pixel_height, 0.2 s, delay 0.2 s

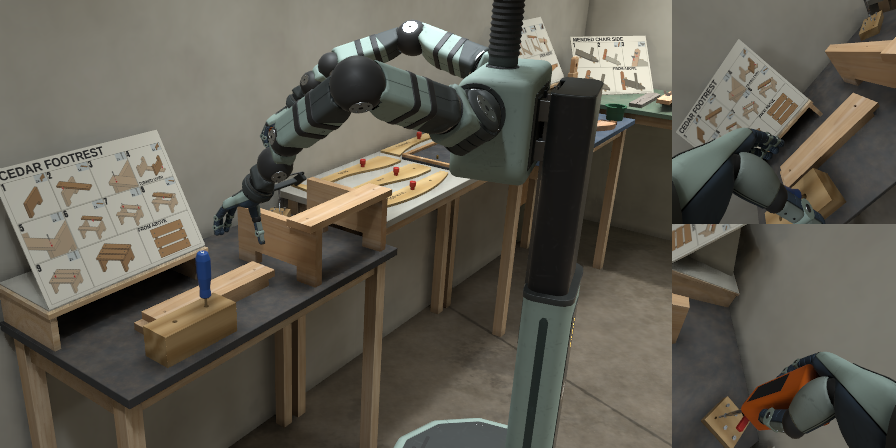R -151 586 1974, 0 100 1, -99 0 14, 36, tips 13 15 104, 18 64 105, 3 64 105, -11 64 102. L -185 615 1427, -1 100 0, 83 1 -55, 81, tips 12 11 103, 18 -89 104, 3 -89 105, -11 -90 102. Base. Camera 832, 1 38 92, 100 -2 0

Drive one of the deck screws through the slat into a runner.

R277143255500499500485t503538485i499478494m500487496r501493499 L242233217t500500500i500500500m500500500r500500500 B500500500
